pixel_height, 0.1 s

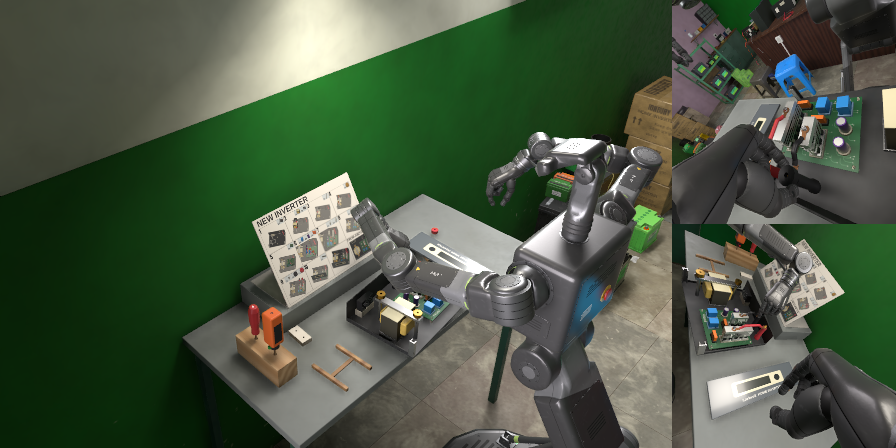R 517 1103 1690, 0 100 0, -100 0 1, 7, tips 15 31 124, 15 62 125, 6 43 74, -10 40 66, -21 39 60. L 189 1265 1575, 0 100 0, -100 0 -5, 12, tips 15 -28 124, 15 -66 126, 6 -45 63, -10 -42 56, -22 -42 51. Base. Camera 1375, 0 57 82, 100 1 0

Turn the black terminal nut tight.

R497201272500500500501t500500500i500500500m500500500r500501499l500500500 L396263109500484500502t500502500i500499500m500500501r500500500l501501500 B500500500
